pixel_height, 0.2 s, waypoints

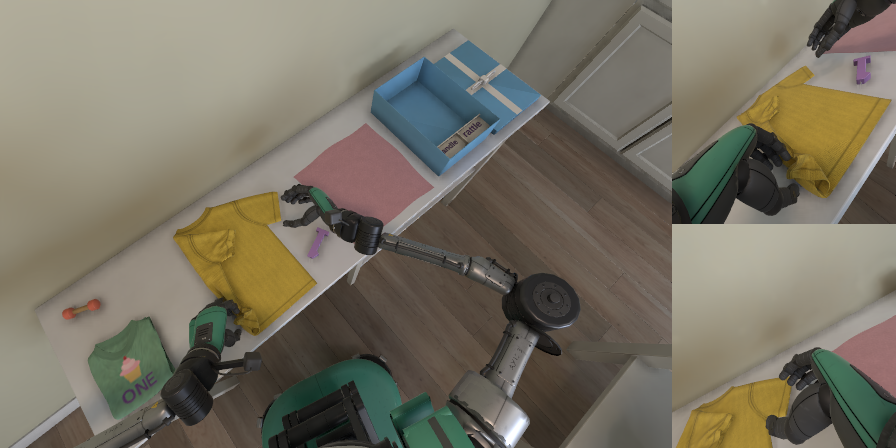R -114 682 281, -87 49 -6, -8 -1 100, 50, tips 15 14 124, 21 79 125, 4 79 125, -12 79 122, -28 81 109. L -225 721 24, 10 99 7, 30 3 -95, 32, tips 15 -23 124, 21 -70 125, 4 -71 125, -13 -71 122, -27 -73 109. Base. Camera 759, 1 94 34, 100 -1 0

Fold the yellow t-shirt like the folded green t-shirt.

R287209077500500500499t500500500i500499500m500500500r500500500l500500500 L236321028500500500499t500500500i500500500m500500500r500500500l500500500 B500500500
